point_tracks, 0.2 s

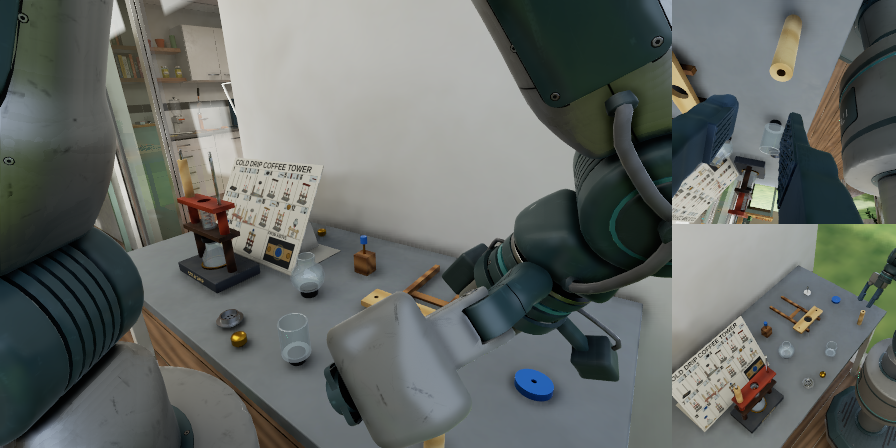R 96 137 356, -31 64 70, -78 26 -58, 39. Base. Camera 423, -7 -94 -34
0: (501.9, 299.0, 0.272)
1: (443.8, 341.6, 0.373)
2: (408.4, 369.0, 0.339)
base: (0.000, 0.000, 0.000)

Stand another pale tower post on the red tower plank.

0: (497.5, 332.6, 0.282)
1: (442.5, 365.7, 0.383)
2: (408.3, 394.9, 0.349)
